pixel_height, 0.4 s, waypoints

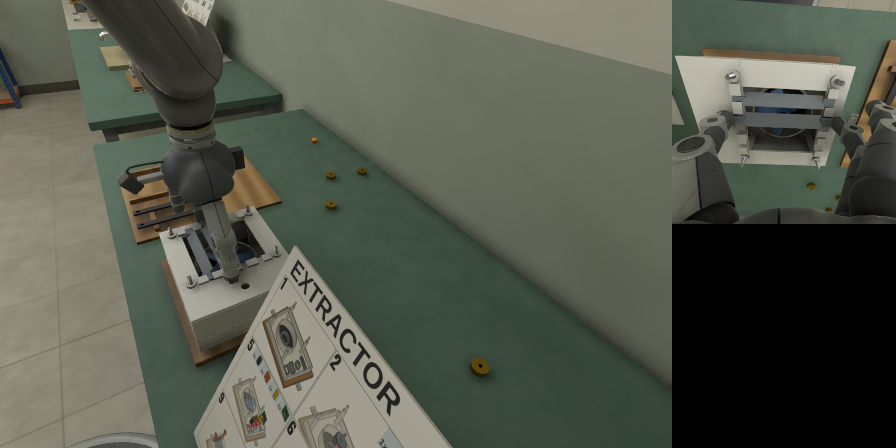R -182 409 460, -1 100 1, -52 -1 85, 135, tips 0 -81 176, 30 110 167, 0 77 178, -30 112 167. Base. Camera 511, 3 63 78, 100 -5 0

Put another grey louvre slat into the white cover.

R213237103501500500501t500499500i500500500m500501500r500500499 B500500500
